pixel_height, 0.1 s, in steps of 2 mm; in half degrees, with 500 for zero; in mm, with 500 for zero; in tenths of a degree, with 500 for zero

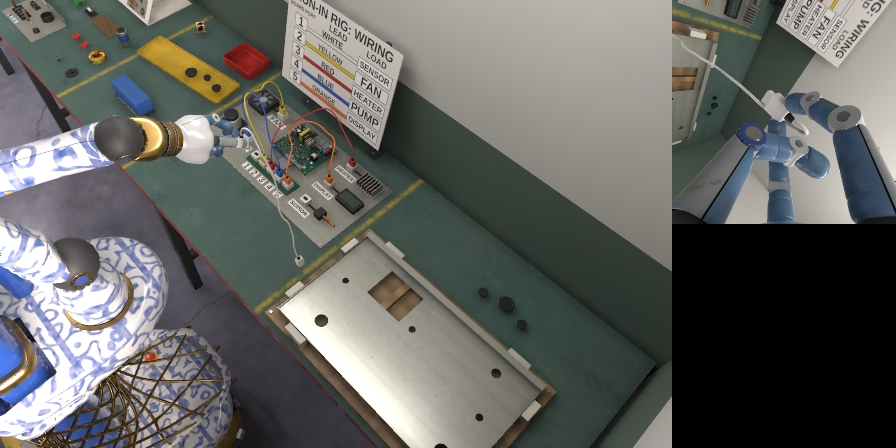R -194 816 744, 61 59 53, 43 -81 40, 23, tips 0 29 103, 15 1 147, -15 0 147. Base. Camera 2118, 0 83 56, 100 0 0

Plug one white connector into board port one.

R237139651500500500485t500500500i483497492m516499493 B499508500
